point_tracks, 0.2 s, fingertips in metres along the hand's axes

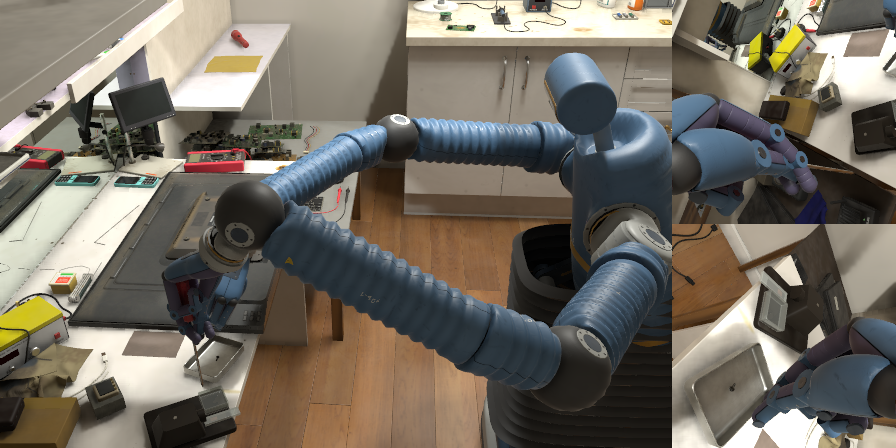R -232 193 1363, -34 74 59, -13 58 -80, 0, tips 17 34 144, 16 52 142, 6 35 78, -9 32 66. L -191 157 975, -4 92 38, 85 23 -47, 0, tips 17 -52 142, 24 -36 140, 6 -46 143, -9 -36 58. Camera 952, -3 -85 -52
0: (234.7, 278.0, 1.293)
1: (221.1, 315.6, 1.371)
2: (218.4, 322.5, 1.355)
3 thumb: (0.017, 0.034, 0.144)
4 index: (0.016, 0.052, 0.142)
5 middle: (0.006, 0.035, 0.078)
6 ring: (-0.009, 0.032, 0.066)
10: (199.1, 256.6, 0.930)
11: (207.4, 334.1, 0.971)
12: (196.8, 329.8, 0.980)
13 thumb: (0.017, -0.052, 0.142)
14 index: (0.024, -0.036, 0.140)
15 middle: (0.006, -0.046, 0.143)
16 ring: (-0.009, -0.036, 0.058)

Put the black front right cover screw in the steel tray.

0: (235.7, 287.0, 1.296)
1: (221.8, 324.1, 1.374)
2: (219.2, 331.1, 1.358)
3 thumb: (0.015, 0.037, 0.143)
4 index: (0.016, 0.047, 0.141)
5 middle: (0.007, 0.035, 0.075)
6 ring: (-0.009, 0.032, 0.065)
10: (199.4, 256.2, 0.930)
11: (207.7, 333.8, 0.971)
12: (197.1, 329.5, 0.980)
13 thumb: (0.020, -0.075, 0.134)
14 index: (0.018, -0.027, 0.134)
15 middle: (0.004, -0.025, 0.130)
